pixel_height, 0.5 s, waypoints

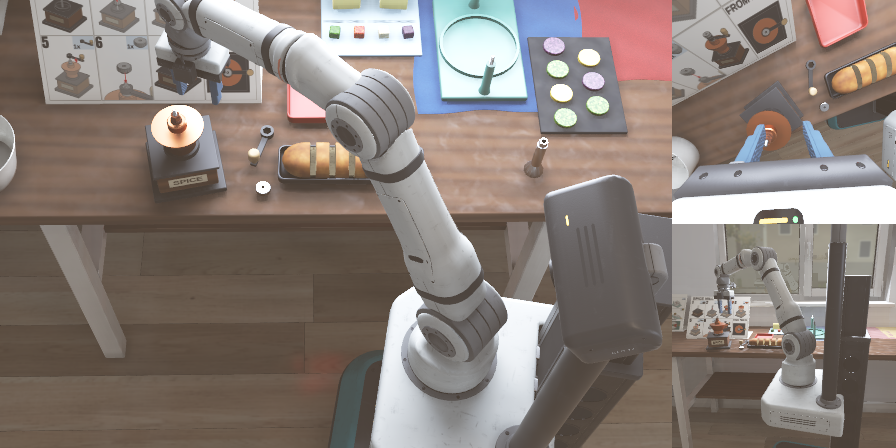R -206 1325 1011, 0 100 0, 95 0 -32, 53. Base. Camera 1533, 2 87 49, 100 -2 0

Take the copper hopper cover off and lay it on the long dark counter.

R174108187500500500500 B500500500
